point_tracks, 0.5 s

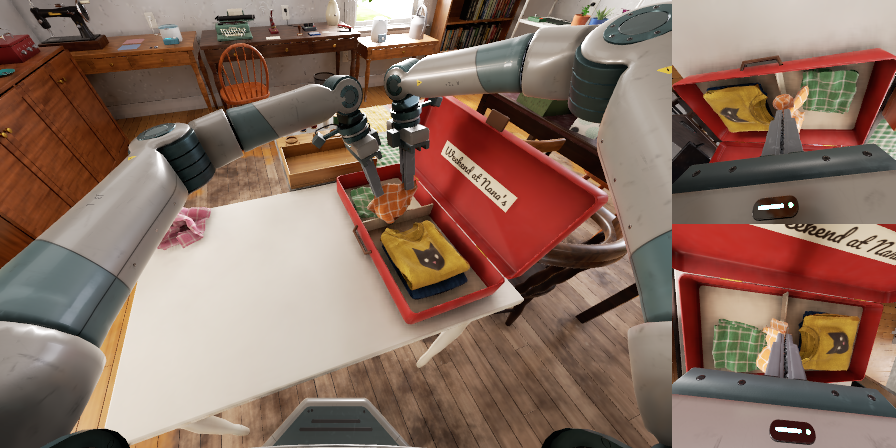R 200 -111 700, 20 77 61, 27 55 -79, 3. L 112 -90 682, 39 68 62, -27 -55 79, 2. Base. Head 0 48. Camera 586, 0 -67 -75
0: (405.7, 141.3, 0.627)
1: (404.9, 181.3, 0.709)
2: (408.9, 184.8, 0.692)
10: (362.0, 151.6, 0.608)
11: (374.9, 187.8, 0.691)
12: (378.2, 191.5, 0.673)
base: (0.000, 0.000, 0.000)
head: (-0.001, 0.838)

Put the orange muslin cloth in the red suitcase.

0: (400.4, 141.1, 0.651)
1: (400.5, 180.0, 0.732)
2: (403.8, 182.9, 0.716)
10: (358.3, 151.0, 0.632)
11: (371.2, 186.1, 0.714)
12: (374.0, 189.4, 0.698)
